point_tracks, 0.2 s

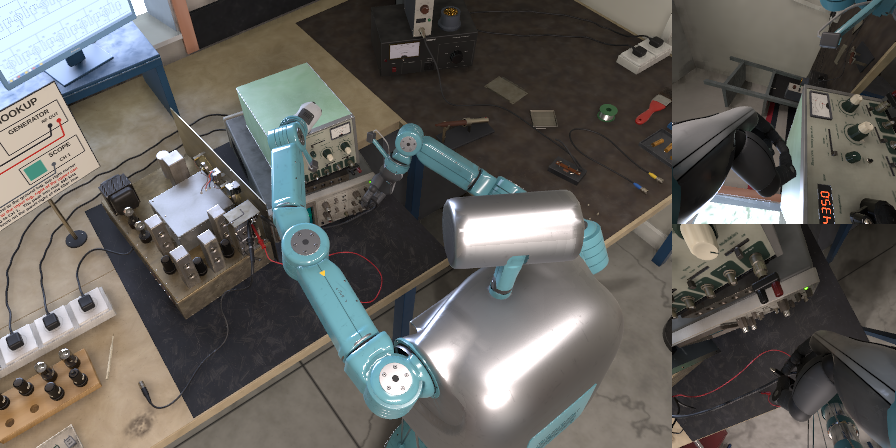R 69 -42 1545, -64 77 -8, 20 27 94, 0, tips 17 39 105, 19 56 108, 6 45 63. L -84 -253 1492, -23 4 97, -54 83 -16, 0, tips 17 -39 106, 19 -51 108, 6 -43 69. Base. Camera 1389, -5 -60 -80
0: (389.9, 172.7, 1.555)
1: (360.6, 206.1, 1.536)
2: (361.8, 208.3, 1.555)
3: (0.017, 0.039, 0.105)
4: (0.019, 0.056, 0.108)
5: (0.006, 0.045, 0.063)
10: (311.0, 113.3, 1.376)
11: (299.8, 126.8, 1.491)
12: (304.1, 120.6, 1.494)
13: (0.017, -0.039, 0.106)
14: (0.019, -0.051, 0.108)
15: (0.006, -0.043, 0.069)
base: (0.000, 0.000, 0.000)

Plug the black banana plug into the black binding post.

0: (394.0, 167.9, 1.567)
1: (360.1, 195.9, 1.548)
2: (361.8, 199.3, 1.566)
3: (0.021, 0.056, 0.095)
4: (0.023, 0.039, 0.096)
10: (311.0, 115.2, 1.383)
11: (299.7, 128.5, 1.498)
12: (304.0, 122.2, 1.501)
13: (0.018, -0.041, 0.105)
14: (0.020, -0.050, 0.107)
